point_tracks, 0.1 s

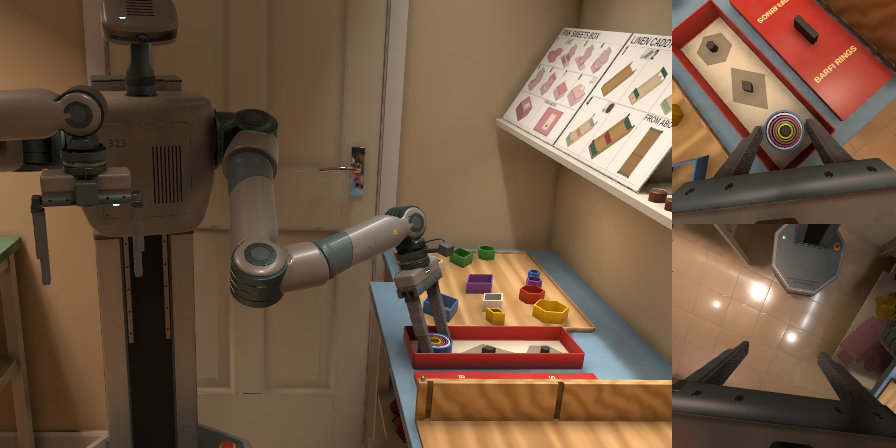R -391 77 1118, -4 95 30, 95 -6 32, 128. L 209 246 1461, 26 96 12, -50 24 -83, 81. Base. Camera 694, 4 -95 -30
0: (87.0, 198.8, 1.082)
1: (42.6, 274.6, 1.094)
2: (139.8, 266.8, 1.141)
10: (420.1, 285.8, 1.446)
11: (424.9, 349.2, 1.419)
12: (443.2, 330.8, 1.502)
base: (0.000, 0.000, 0.000)

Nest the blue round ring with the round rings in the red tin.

0: (86.9, 198.9, 1.082)
1: (42.5, 274.7, 1.094)
2: (139.7, 266.9, 1.141)
10: (419.9, 285.8, 1.446)
11: (424.2, 349.6, 1.417)
12: (443.4, 330.3, 1.505)
